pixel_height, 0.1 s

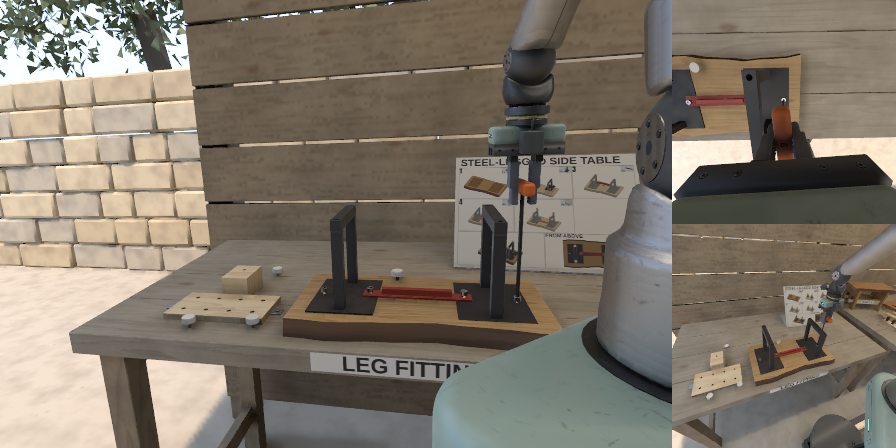R 317 129 719, 1 100 0, 99 -1 -14, 19. Camera 355, -1 22 98, 100 4 0

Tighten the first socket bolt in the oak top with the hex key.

R522196226500553500491
